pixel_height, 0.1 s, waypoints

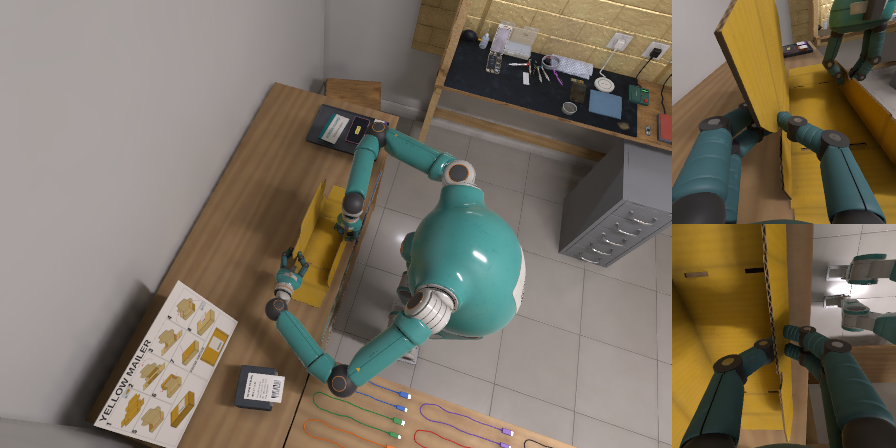R 95 1463 731, -4 100 0, 94 4 -34, 0, tips 0 -8 145, 12 5 146, -12 6 146. L -75 1416 629, 26 25 93, 92 23 -32, 0, tips 0 -1 141, 12 -17 144, -12 -12 146. Base. Camera 1510, 3 88 47, 100 -4 0

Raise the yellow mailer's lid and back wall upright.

R345234047500500501500t500530481i500476486m500478489 L299254091501501504500t500482488i500518494m500523488 B500499500
